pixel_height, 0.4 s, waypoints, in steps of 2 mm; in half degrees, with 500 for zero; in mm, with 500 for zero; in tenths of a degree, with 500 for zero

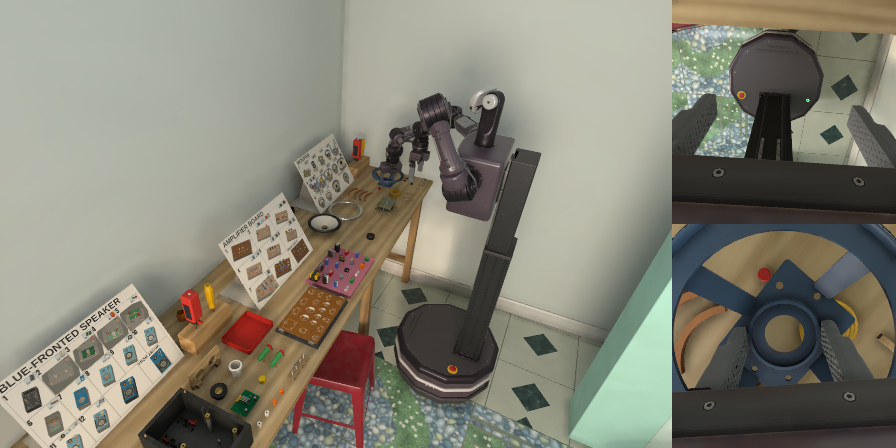R 311 1076 2006, -7 97 24, 96 0 28, 61. L 372 834 1617, 0 100 0, 48 0 88, 110. Base. Camera 1964, 2 57 82, 100 -3 0

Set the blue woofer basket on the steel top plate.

R387189450499497499487 L415173565 B500500500
